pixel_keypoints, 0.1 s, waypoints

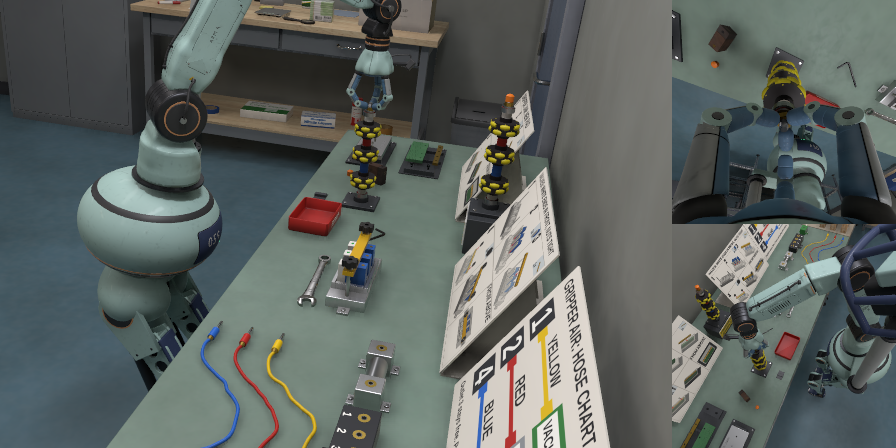R 86 -290 1828, -8 90 42, -33 37 -87, 13, tips 0 -14 132, 13 5 133, -12 9 132. Base. Camera 755, 8 -91 -42

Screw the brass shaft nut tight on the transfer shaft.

R538257501534326498532329504t500504498i491499495m505492495 B499500500
